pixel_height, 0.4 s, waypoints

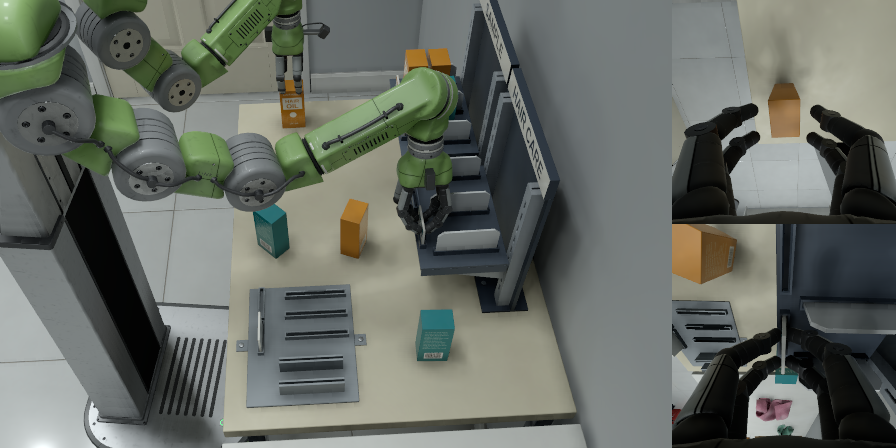R 149 977 802, 3 97 -23, 99 -1 11, 2, tips 18 -9 147, 18 9 147, -18 8 147, -18 -11 146. L -110 1022 1263, 0 100 0, 0 0 -100, 57, tips 18 37 147, 18 -37 146, -18 -37 146, -18 36 147. Base. Camera 1158, -1 78 63, 100 1 0

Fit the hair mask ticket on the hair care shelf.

R422218187500500500521t500490500i500511499m500512500r500490500 L290077136500500500501t500500500i500501501m500500500r500500500 B500500500
